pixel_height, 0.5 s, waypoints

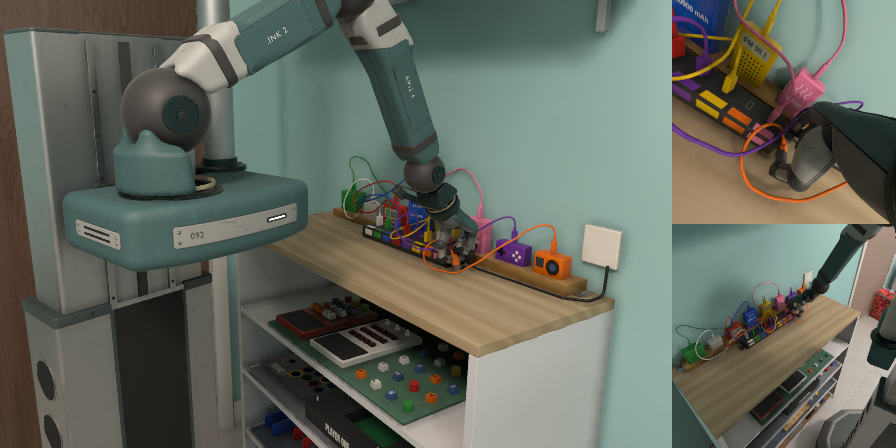R 247 365 1137, -5 100 8, 88 0 47, 4, tips 18 33 106, 18 60 109, 7 45 64. Base. Camera 376, 0 24 97, 100 -1 0

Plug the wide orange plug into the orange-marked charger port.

R454263011500500500496t502516492i503484490m500500500 B500500500
